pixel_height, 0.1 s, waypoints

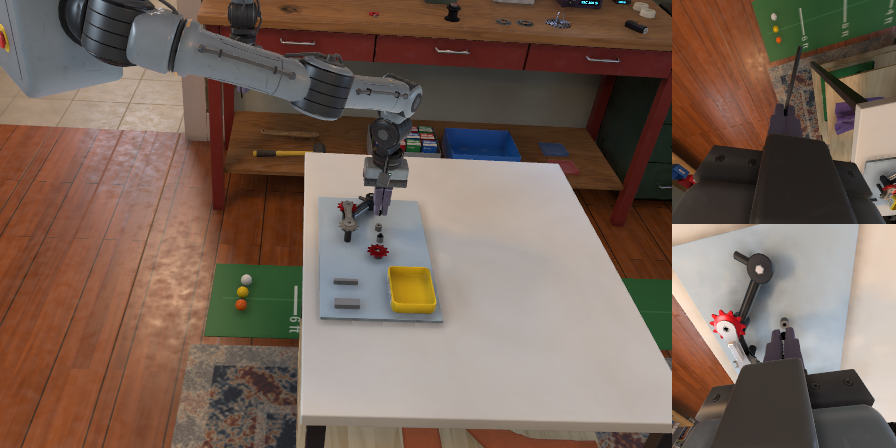R 167 912 1323, 0 100 0, 100 0 3, 7. L -197 855 1793, 0 100 0, 91 0 -41, 3. Base. Camera 984, 4 59 81, 100 -7 0

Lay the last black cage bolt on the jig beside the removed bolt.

R380208069500501501493 L243086129500499500497 B500500500
